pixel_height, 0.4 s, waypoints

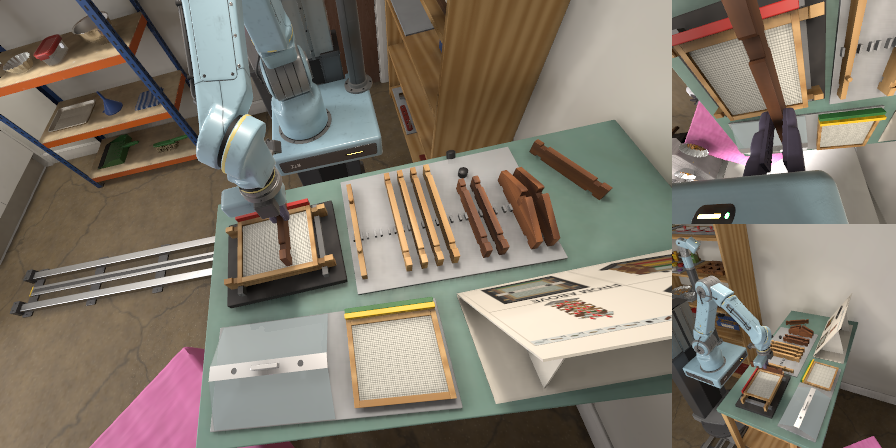R -196 476 305, 1 100 0, 99 -1 16, 11. Base. Camera 650, -16 86 49, 98 19 0

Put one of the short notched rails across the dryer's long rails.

R225234140500499501489 B500500500
